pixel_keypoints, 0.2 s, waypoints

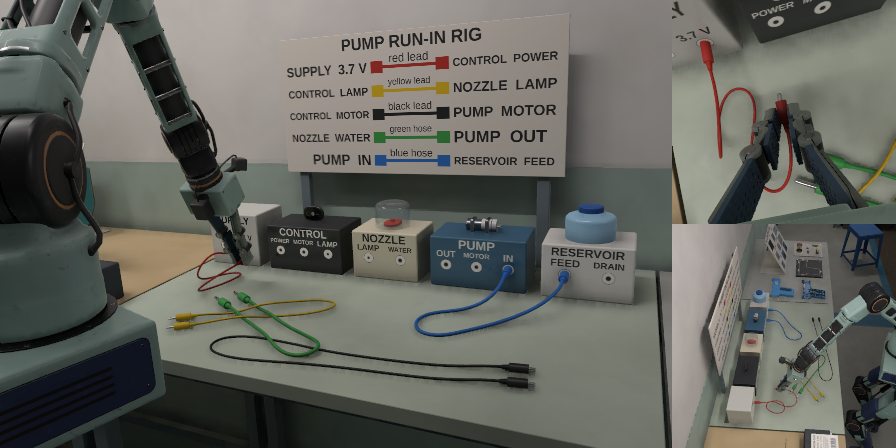R -192 61 1202, 25 77 59, 89 5 -44, 12. Base. Camera 416, -6 -97 -25

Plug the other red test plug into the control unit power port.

R390472511407541508415542512 B500500500
